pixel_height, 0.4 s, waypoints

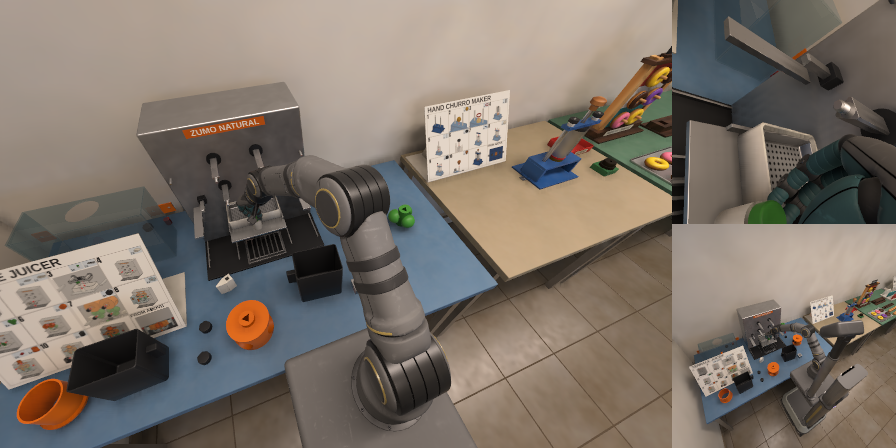R -246 605 532, 11 99 12, -88 4 47, 18, tips 11 24 104, 18 57 105, 4 52 106. Base. Camera 785, 0 77 64, 100 0 0

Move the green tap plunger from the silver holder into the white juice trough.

R254215180500500500507t499496500i500504500m500504500 B500500500
